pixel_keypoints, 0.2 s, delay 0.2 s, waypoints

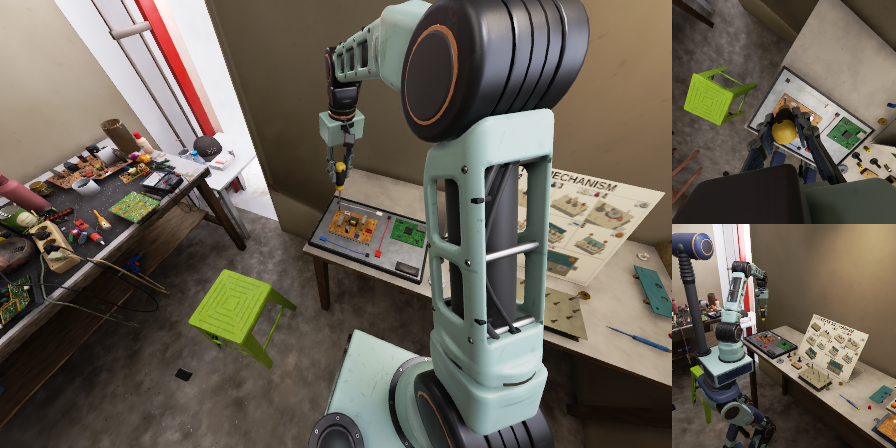R 11 -155 678, -2 57 82, 90 -35 26, 31. Base. Camera 1462, 0 -60 -80

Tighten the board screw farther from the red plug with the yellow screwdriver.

R505370501502430490504417506 B500500500
